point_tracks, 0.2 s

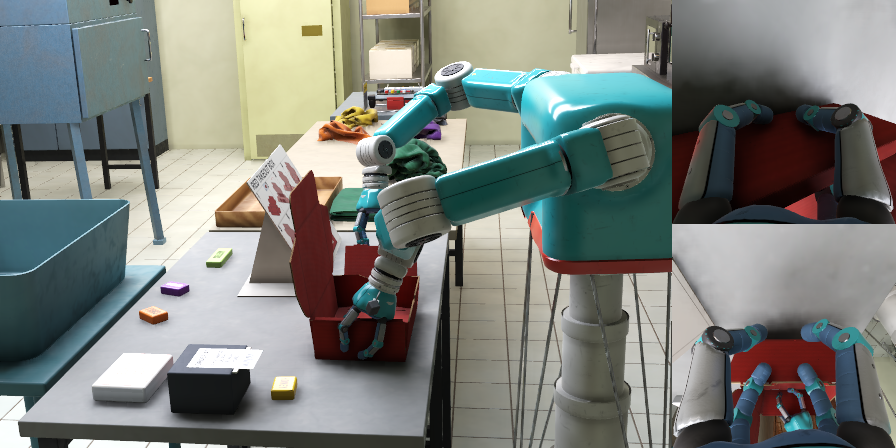R 88 49 2026, -1 100 -7, 58 -5 -81, 45, tips 0 -29 124, 30 0 124, 0 29 123, -27 0 123. L 36 231 1689, -39 90 18, -75 -19 -64, 33, tips 0 24 122, 23 0 121, 0 -23 121, -24 0 121. Base. Camera 714, -4 -96 -28
0: (374.5, 191.6, 2.034)
1: (365.4, 245.4, 2.053)
2: (383.2, 244.5, 2.000)
3: (0.000, -0.029, 0.124)
4: (0.030, 0.000, 0.124)
5: (0.000, 0.029, 0.123)
6: (-0.027, 0.000, 0.123)
10: (379.9, 289.4, 1.667)
11: (343.8, 345.1, 1.672)
12: (364.8, 348.1, 1.706)
13: (0.000, 0.024, 0.122)
14: (0.023, 0.000, 0.121)
15: (0.000, -0.023, 0.121)
16: (-0.024, 0.000, 0.121)
base: (0.000, 0.000, 0.000)

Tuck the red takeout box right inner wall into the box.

0: (372.8, 187.6, 2.008)
1: (364.1, 242.2, 2.026)
2: (382.1, 241.1, 1.973)
6: (-0.031, 0.000, 0.124)
10: (381.5, 296.3, 1.668)
11: (344.0, 350.9, 1.673)
12: (364.5, 354.1, 1.707)
14: (0.022, 0.000, 0.121)
16: (-0.023, 0.000, 0.121)
